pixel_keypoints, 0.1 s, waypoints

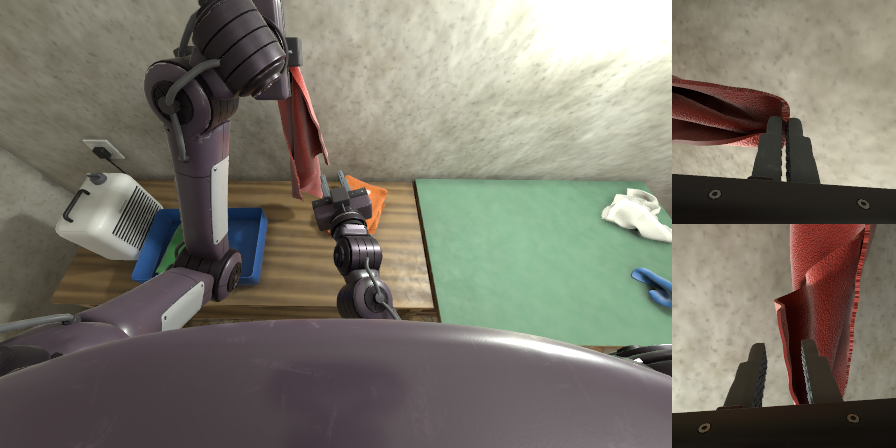R -8 -100 562, -22 -75 63, -96 26 -2, 28. L -92 -285 420, 0 -55 84, 0 -84 -55, 3. Base. Head 0 60. Camera 779, 0 -50 -87

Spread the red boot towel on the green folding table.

R508490500 L426244500443236504444256497 B500500500 E505498
